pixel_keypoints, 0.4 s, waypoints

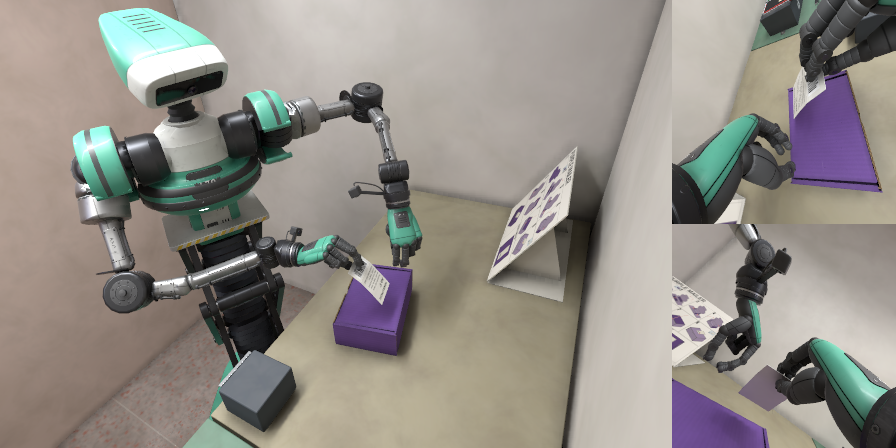R 49 98 919, 85 53 5, 45 -65 -61, 0, tips 14 42 124, 23 53 125, 6 52 125, -10 42 56, -22 42 51. L 157 85 1003, 8 70 71, -17 -70 70, 17, tips 15 -32 124, 23 -63 125, 6 -64 125, -10 -40 65, -21 -40 59. Base. Camera 792, -10 -83 -55

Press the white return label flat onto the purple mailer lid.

R488527529528569530532562531t500511496i499494497m499492496r500499501l500500500 L570502519565538521569557517t500503501i500499501m500499501r500500500l500500500 B500500500
